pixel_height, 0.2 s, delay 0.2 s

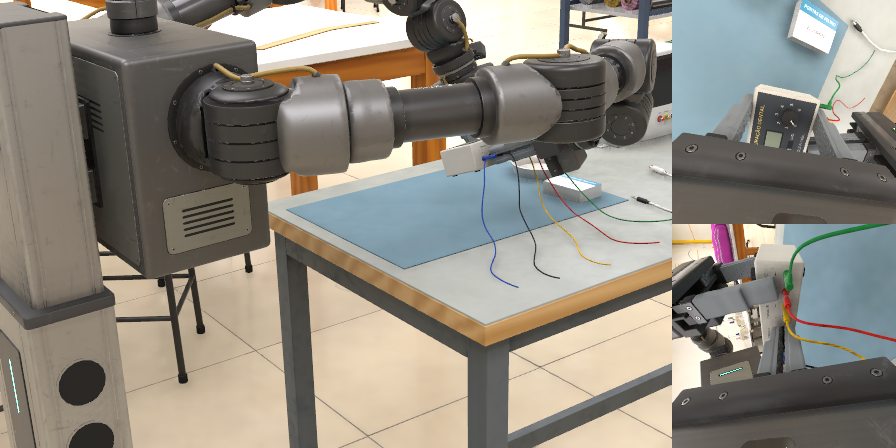R 237 451 1516, -78 39 49, 42 91 -7, 5. L 233 451 1591, 41 91 -8, 62 -34 -70, 70. Base. Camera 561, -2 34 94, 100 5 0

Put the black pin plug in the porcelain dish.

R503151113500500500496 L490139111500500500490 B500500500
